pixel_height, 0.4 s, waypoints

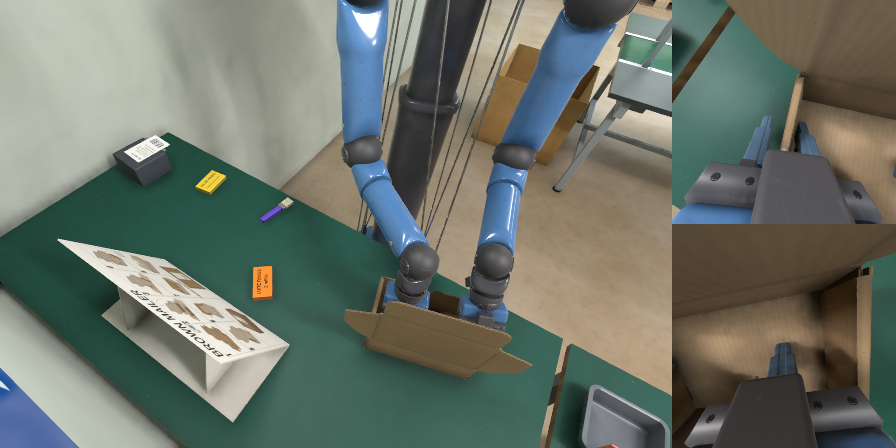R 191 825 361, -4 99 -17, -96 1 29, 0. L 358 808 294, -4 83 -56, -97 11 22, 35. Base. Camera 841, 4 78 63, 100 -5 0

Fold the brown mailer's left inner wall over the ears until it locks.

R395325005500500500501 L473354015498496494491 B500500500
